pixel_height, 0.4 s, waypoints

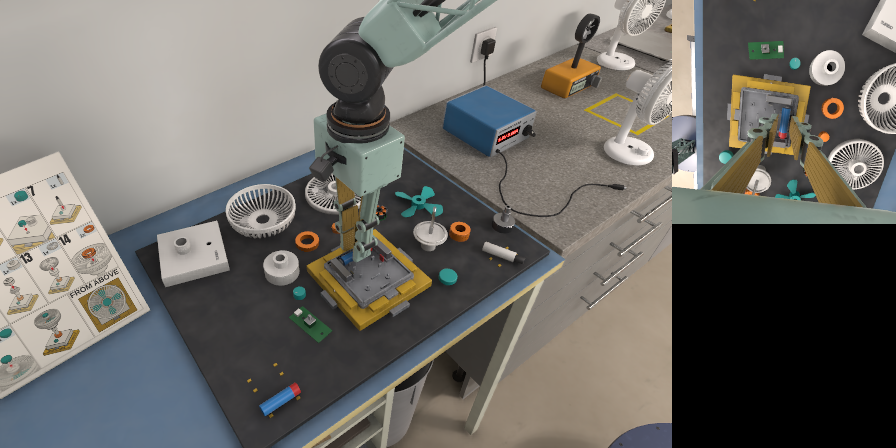R 24 610 588, 0 100 0, -58 0 81, 25. Camera 689, -1 69 72, 100 2 0

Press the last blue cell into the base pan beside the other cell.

R339262095500501500507
